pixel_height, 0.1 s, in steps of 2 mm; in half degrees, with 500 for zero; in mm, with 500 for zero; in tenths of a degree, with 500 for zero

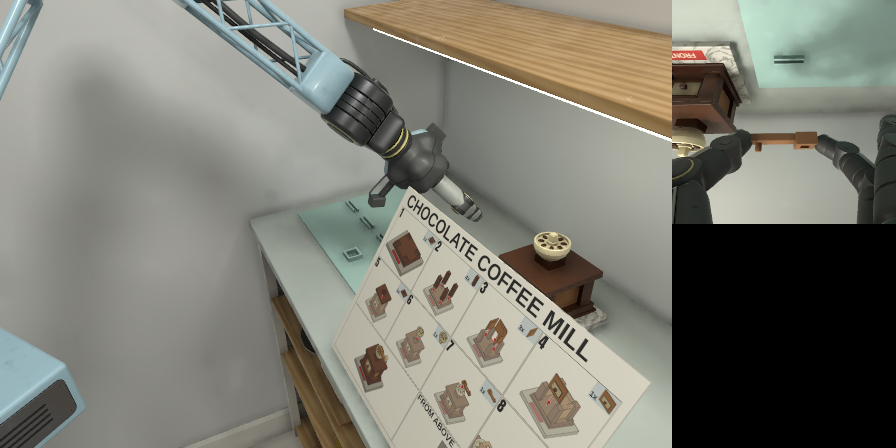R 180 471 823, 62 74 27, -35 -6 94, 68, tips 0 -47 176, 30 108 171, 0 44 178, -30 95 176. Base. Camera 1438, -4 52 85, 100 8 0

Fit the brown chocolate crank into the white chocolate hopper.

R483192495500501500486t500513498i500500500m500481497r500500500 B500500500
